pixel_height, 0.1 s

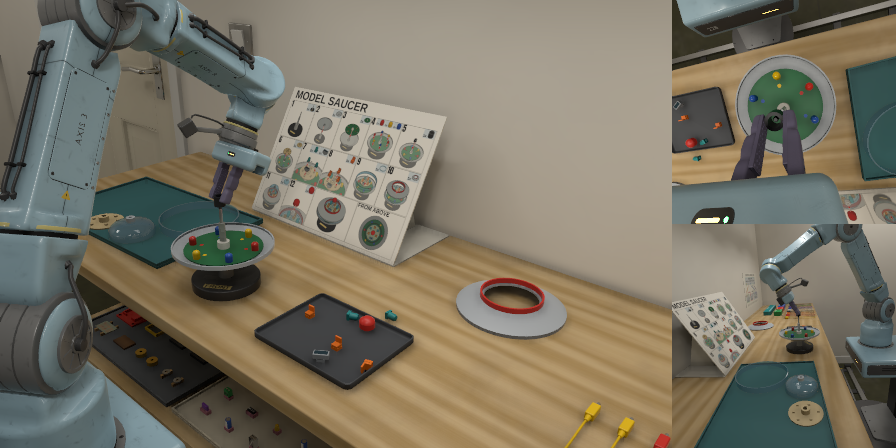R -204 377 978, -35 86 -37, -74 -1 68, 19. Base. Camera 552, 0 41 91, 100 0 0

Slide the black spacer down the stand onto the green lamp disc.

R217195169500500500481
